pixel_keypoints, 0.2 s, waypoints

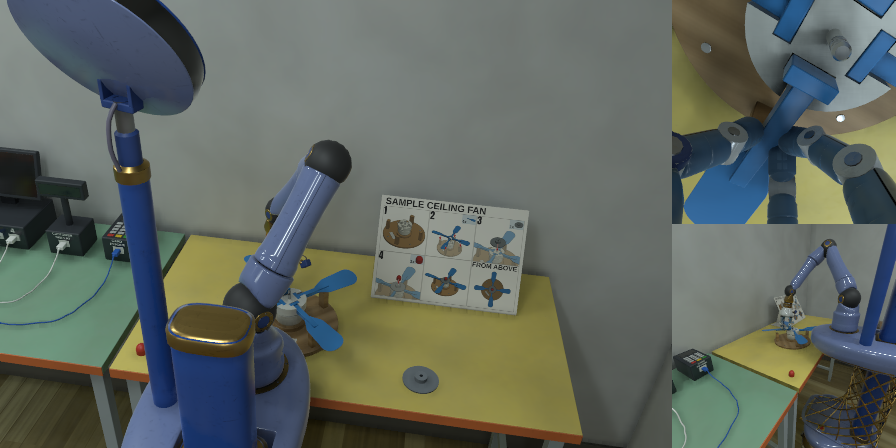R -174 157 1775, -14 75 64, -81 28 -51, 7, tips 0 -23 146, 5 2 147, -5 2 147. Base. Camera 1210, 4 -84 -54

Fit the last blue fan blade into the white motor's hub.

R440538501441582503431589500t500512495i480490486m520490487 B500500500
